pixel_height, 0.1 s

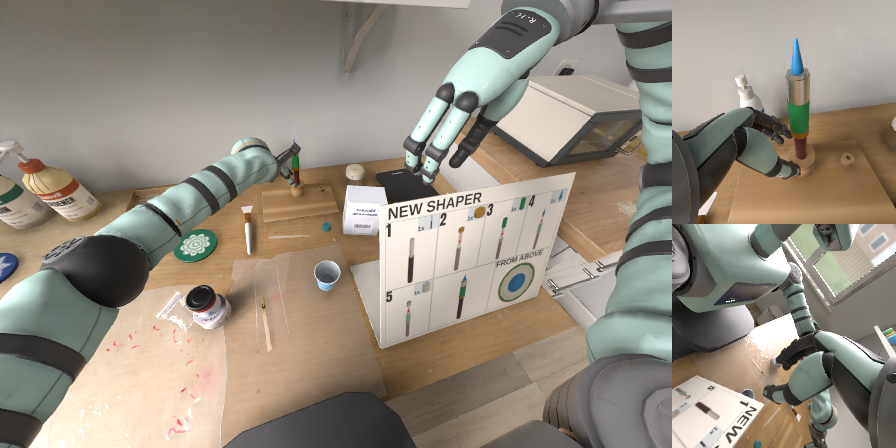R 116 127 190, 0 100 0, -87 0 -49, 33, tips 13 16 104, 20 62 105, 5 62 105. L -99 427 516, 52 82 25, 55 -10 -83, 36, tips 6 -18 106, 21 -63 107, 3 -69 109. Base. Camera 503, 6 77 64, 100 -7 0

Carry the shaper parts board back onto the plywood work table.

R441163376500500500499t500500500i500500500m500500500 L282171105500500500512t505508499i498495499m501494498 B500500500
